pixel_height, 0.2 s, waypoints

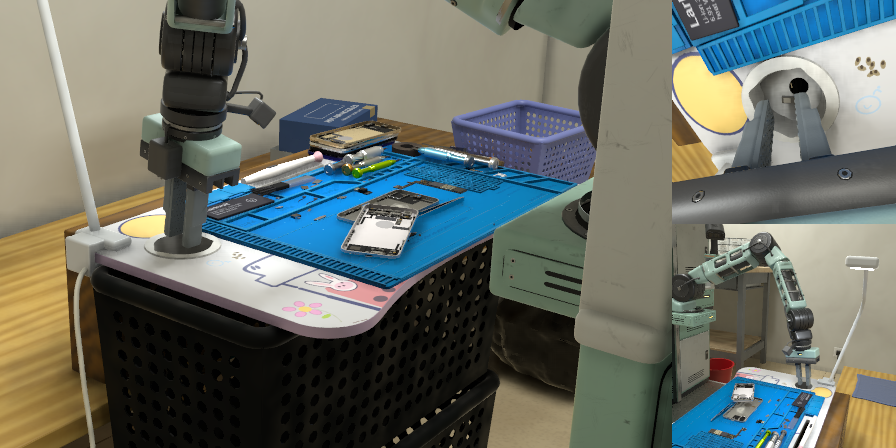R -158 432 1167, -11 99 12, 73 16 -67, 20. Camera 449, 1 34 94, 100 -3 0

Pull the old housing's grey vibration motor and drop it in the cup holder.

R181186068500500500540
